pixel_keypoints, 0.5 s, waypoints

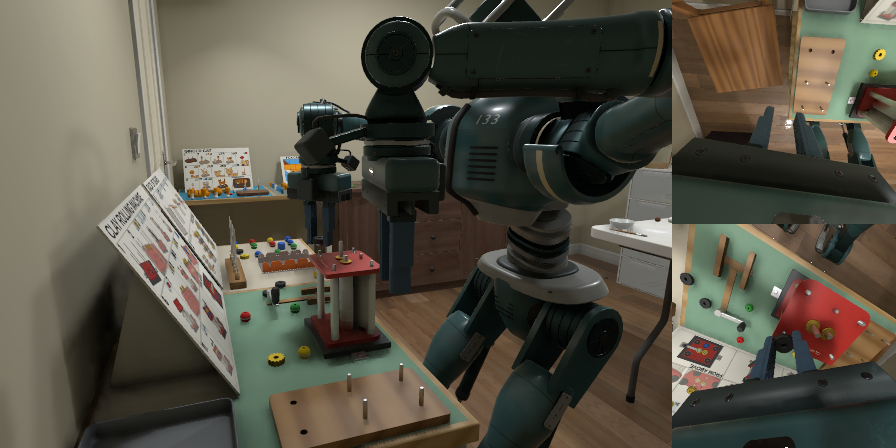R -29 26 780, 1 98 22, 85 11 -52, 24. L 60 52 433, 2 98 22, -14 -22 97, 29. Base. Camera 372, -1 -98 -22

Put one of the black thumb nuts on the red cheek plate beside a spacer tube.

R482426501479521493487524509 B500500500
